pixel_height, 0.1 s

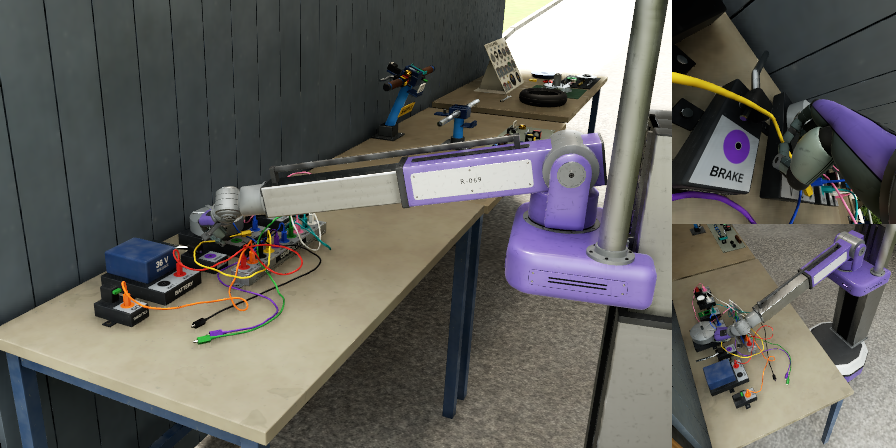R -308 763 1798, 17 89 42, -73 -17 66, 0, tips 18 40 104, 20 52 103, 7 33 77, -8 29 70, -16 30 60. Base. Camera 805, 0 37 93, 100 -1 0

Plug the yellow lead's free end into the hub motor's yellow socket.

R217240045500500500501t501511493i503490492m500499496r500499496l500500498 B500500500
